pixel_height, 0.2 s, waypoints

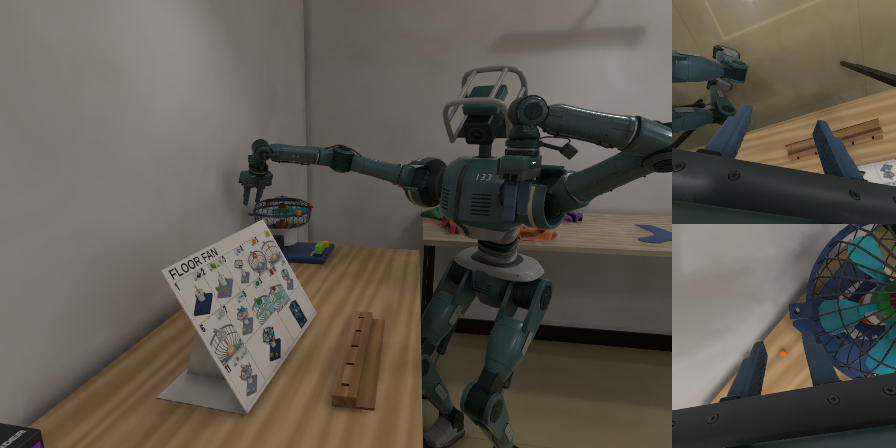R -314 261 1475, -28 91 32, 75 -1 67, 40. L 387 177 850, -1 100 0, -68 0 -73, 68. Base. Camera 507, 0 23 97, 100 0 0

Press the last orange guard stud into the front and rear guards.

R248213204500498500500 L515211330 B500500500
